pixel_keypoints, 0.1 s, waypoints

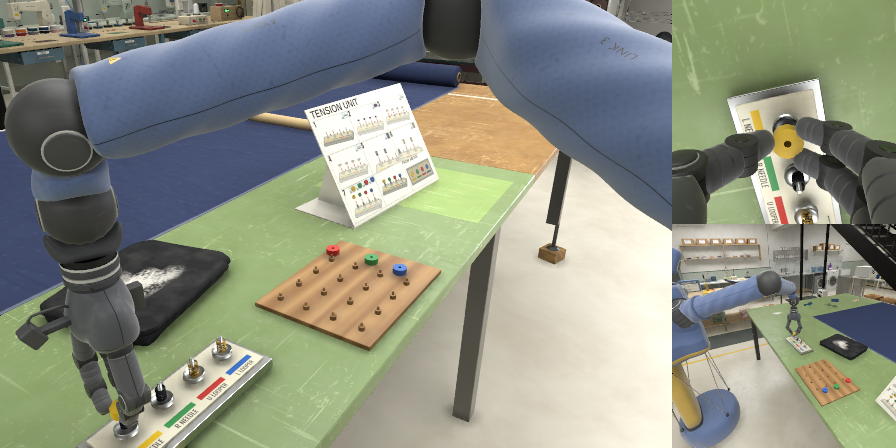R -267 221 677, 0 90 43, -68 -31 66, 17, tips 0 -20 176, 15 19 178, -15 19 177. Base. Camera 1422, 0 -90 -43

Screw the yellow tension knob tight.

R268645500289771508282757493t500502500i500499500m500499500 B500499500
